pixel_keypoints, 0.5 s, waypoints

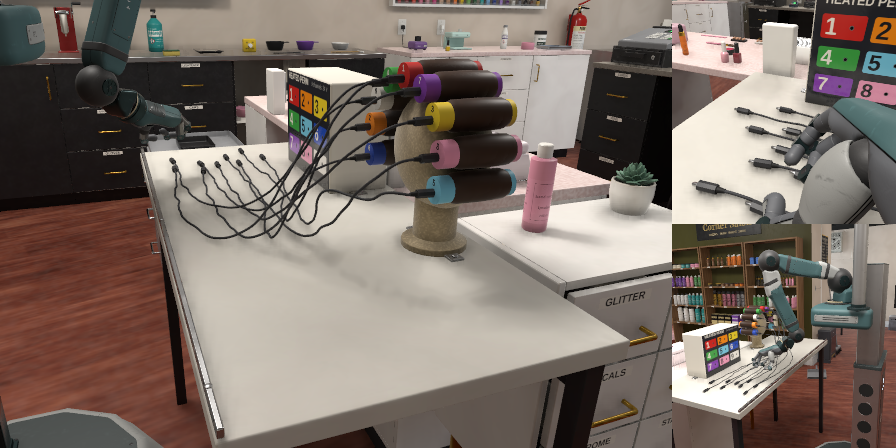R -387 -189 1272, -19 50 85, 93 -18 31, 18, tips 17 23 106, 17 70 108, 6 44 74. Camera 370, 2 -93 -36

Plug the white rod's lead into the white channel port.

R325363507321410510335408508t500504498i501493498m500500499
